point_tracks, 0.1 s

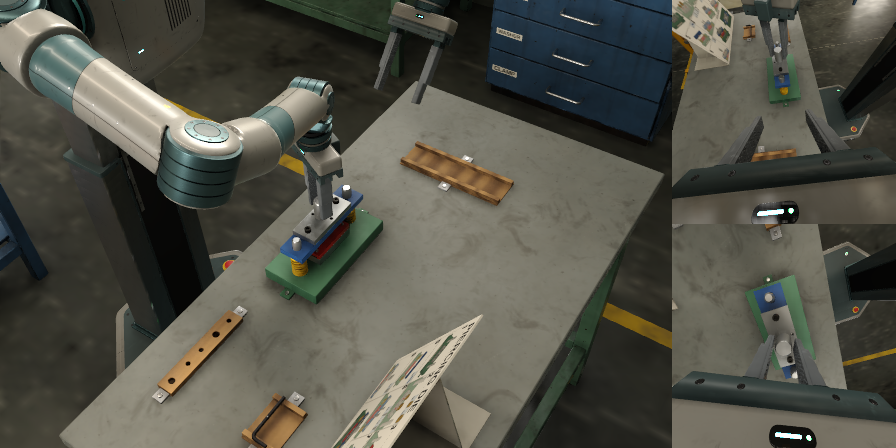R -30 -37 1486, 6 67 74, -47 -63 61, 36. L 128 -273 1561, -33 92 23, -81 -40 43, 79. Base. Camera 1214, -6 -67 -74
0: (314.8, 158.7, 1.398)
1: (326.2, 212.8, 1.469)
2: (313.0, 195.1, 1.503)
10: (418.0, 33.0, 1.534)
11: (377.3, 82.3, 1.582)
12: (418.1, 97.8, 1.540)
base: (0.000, 0.000, 0.000)

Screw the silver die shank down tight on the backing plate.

0: (315.0, 158.5, 1.398)
1: (328.2, 211.7, 1.470)
2: (311.4, 195.8, 1.502)
10: (418.0, 33.0, 1.534)
11: (377.2, 82.2, 1.582)
12: (418.0, 97.7, 1.540)
